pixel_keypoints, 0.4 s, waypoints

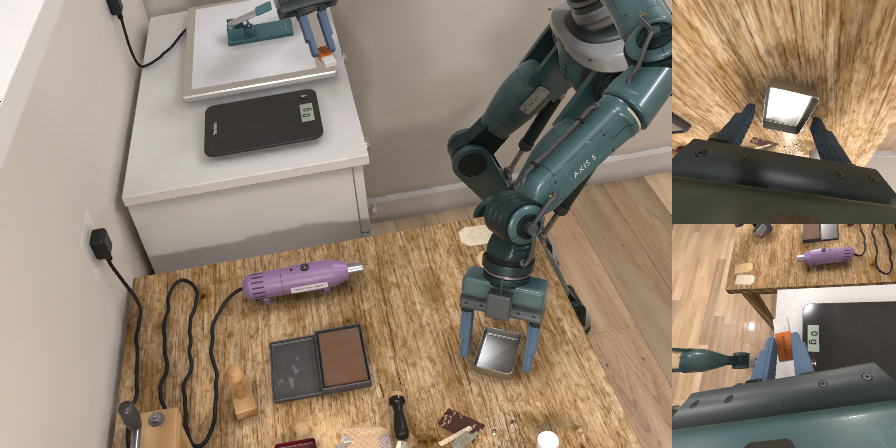R -25 -321 1330, 31 95 2, -93 31 -18, 21. L 229 186 1045, -3 93 36, 92 17 -36, 78. Camera 1628, -12 -74 -66

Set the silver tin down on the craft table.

R465145500491234499480238501 L667583502689707503627684501
